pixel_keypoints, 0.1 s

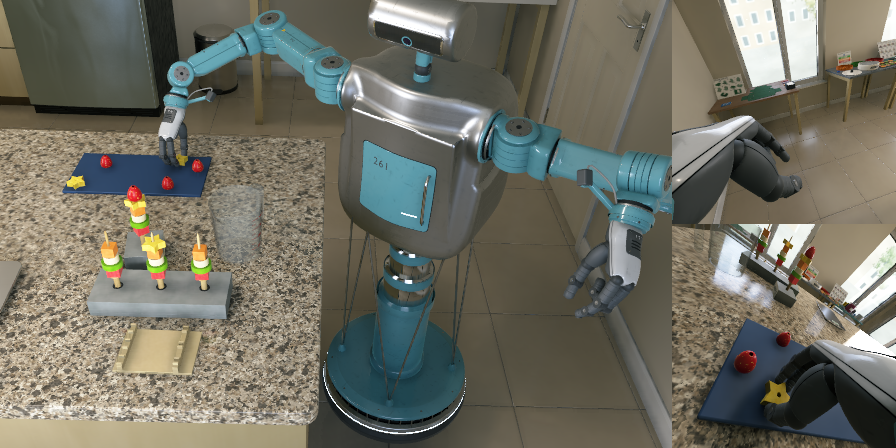R -429 -179 1764, 6 80 59, -38 57 -73, 28, tips 15 21 124, 21 65 126, 4 64 125. L 373 120 1001, -53 70 48, -12 -62 78, 14, tips 15 -27 124, 15 -67 125, 7 -44 74. Base. Camera 991, 4 -78 -62

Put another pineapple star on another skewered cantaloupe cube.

R334342500347395498339406502t500501500i500500500m500495500 L796535500734600501744627498t500500500i500501500m500500500 B500500500
